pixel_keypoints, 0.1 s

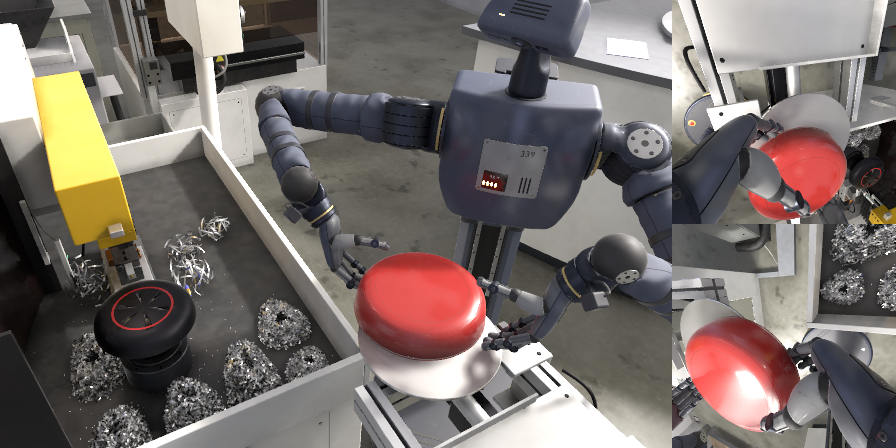R 78 86 1051, 93 34 -13, -26 87 41, 86, tips 15 -3 124, 21 98 126, 4 97 125, -12 98 122, -27 94 107. L 252 151 891, -87 -1 49, -17 -93 -32, 96, tips 15 12 123, 21 -106 124, 4 -106 125, -13 -107 122, -28 -104 102. Camera 1061, 1 -80 -60

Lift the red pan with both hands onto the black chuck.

R482532500546531501532594499t500500500i500497500m500500500r500500500l499504498 L738624545662566533662653537t500500500r500500500l500500500
